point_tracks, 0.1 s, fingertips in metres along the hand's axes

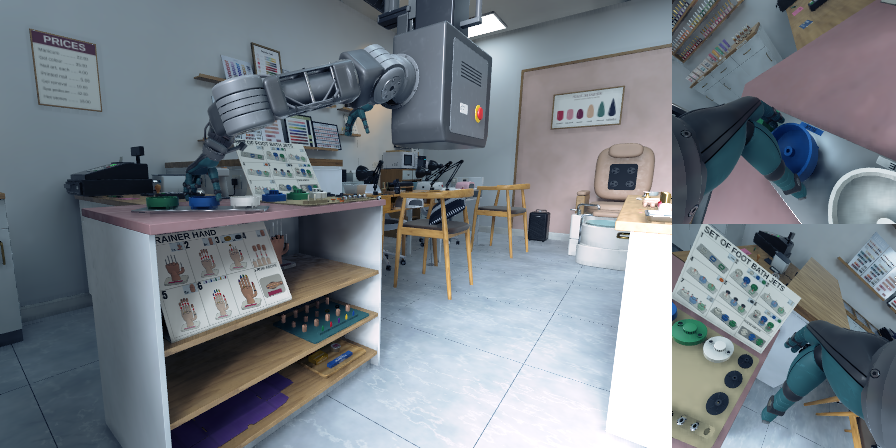R 96 -419 1567, 0 99 15, -76 -9 65, 96, tips 15 -12 123, 21 106 124, 4 106 125, -13 107 122. L -412 -84 1076, -1 99 14, 91 6 -41, 96, tips 15 13 123, 24 -106 124, 6 -106 126, -10 -40 66. Base. Camera 916, 0 -99 -15
0: (356.2, 103.6, 1.550)
1: (366.4, 130.0, 1.530)
2: (346.1, 132.0, 1.605)
3 thumb: (0.015, -0.012, 0.123)
4 index: (0.021, 0.106, 0.124)
5 middle: (0.004, 0.106, 0.125)
6 ring: (-0.013, 0.107, 0.122)
10: (201.4, 157.2, 1.060)
11: (217.4, 196.8, 1.052)
12: (189.6, 195.7, 1.100)
13 thumb: (0.015, 0.013, 0.123)
14 index: (0.024, -0.106, 0.124)
15 middle: (0.006, -0.106, 0.126)
16 ring: (-0.010, -0.040, 0.066)
base: (0.000, 0.000, 0.000)

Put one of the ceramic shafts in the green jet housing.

10: (201.0, 150.6, 1.057)
11: (217.1, 190.3, 1.049)
12: (189.1, 189.5, 1.097)
13 thumb: (0.015, 0.012, 0.123)
